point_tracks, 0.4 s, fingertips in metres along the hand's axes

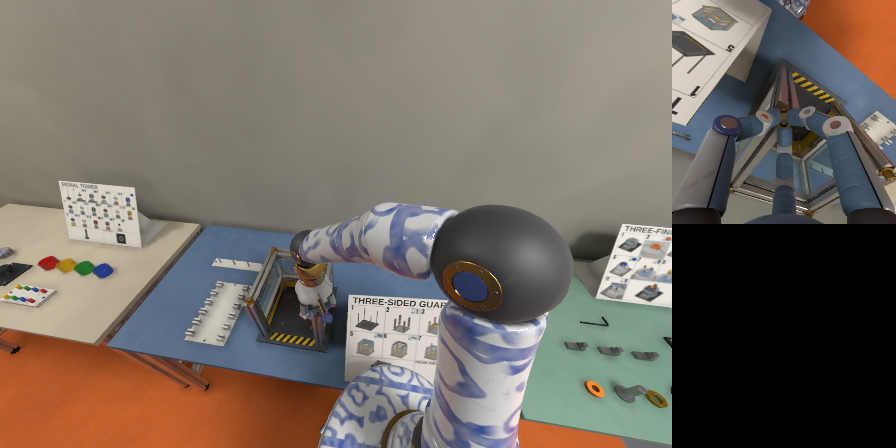R -55 235 624, 1 74 67, -100 -6 8, 8, tips 0 -12 145, 10 6 145, -11 7 146. Base. Camera 852, 0 -74 -67
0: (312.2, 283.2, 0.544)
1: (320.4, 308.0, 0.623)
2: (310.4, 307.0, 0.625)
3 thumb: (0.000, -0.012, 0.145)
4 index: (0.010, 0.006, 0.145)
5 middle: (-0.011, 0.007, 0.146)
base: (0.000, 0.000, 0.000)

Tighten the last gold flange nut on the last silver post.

0: (312.3, 282.9, 0.544)
1: (317.3, 310.3, 0.617)
2: (313.9, 304.5, 0.630)
3 thumb: (0.000, -0.003, 0.140)
4 index: (-0.003, -0.001, 0.137)
5 middle: (0.004, -0.003, 0.136)
